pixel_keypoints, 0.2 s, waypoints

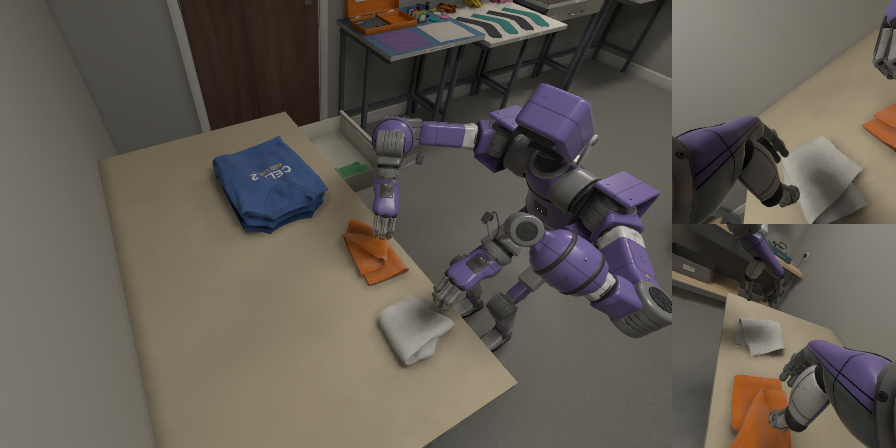R 137 8 1045, -2 68 73, -11 73 -68, 43, tips 15 18 124, 21 76 125, 4 76 126, -13 76 122. L 262 166 897, -17 74 65, 86 -21 46, 43, tips 15 -18 124, 21 -76 126, 4 -76 126, -13 -76 122. Base. Camera 1697, 2 -69 -73

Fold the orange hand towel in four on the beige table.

R556455501550491503550519497t500500500i500500500m500499500r500500500 L631555498619601496602612499t500500500i500500500m500500500r500501500 B500500500
